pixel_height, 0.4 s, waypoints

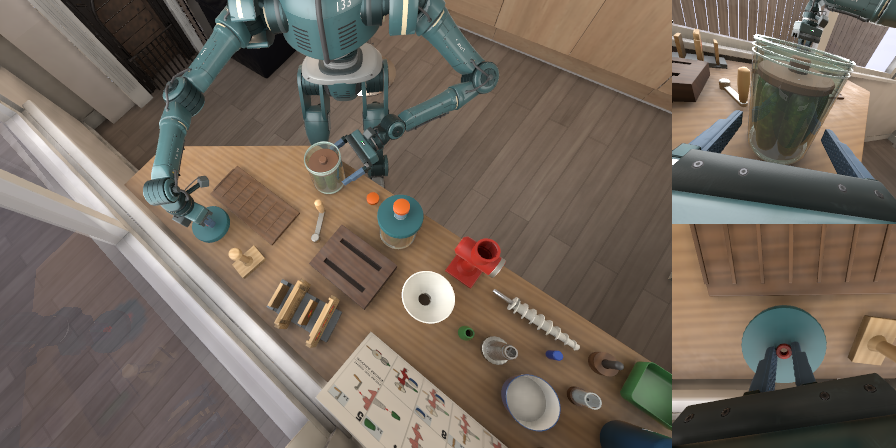R -507 810 327, 0 100 0, 89 0 -45, 21. L -113 835 499, -85 22 -48, -49 0 87, 110. Base. Camera 885, -13 93 34, 99 14 0

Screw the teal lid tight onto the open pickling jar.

R223204129501459499496 L331169049 B500500500
